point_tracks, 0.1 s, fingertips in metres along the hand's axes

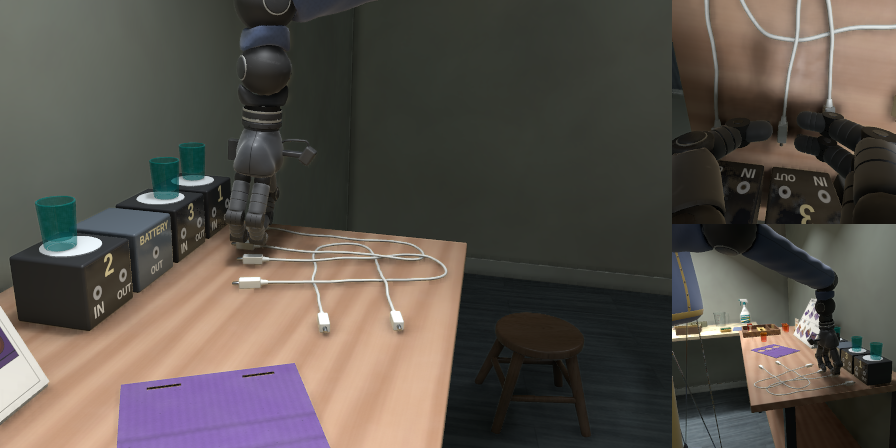R -128 19 1020, -9 94 34, -16 32 -93, 26, tips 0 -25 159, 15 24 160, -15 24 160. Camera 365, 2 -95 -31
0: (258.9, 162.6, 0.979)
1: (259.1, 230.4, 1.041)
2: (251.2, 240.1, 0.998)
3 thumb: (0.000, -0.025, 0.159)
4 index: (0.015, 0.024, 0.160)
5 middle: (-0.015, 0.024, 0.160)

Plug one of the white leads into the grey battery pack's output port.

0: (258.5, 165.8, 0.981)
1: (258.7, 233.2, 1.043)
2: (250.8, 243.2, 1.000)
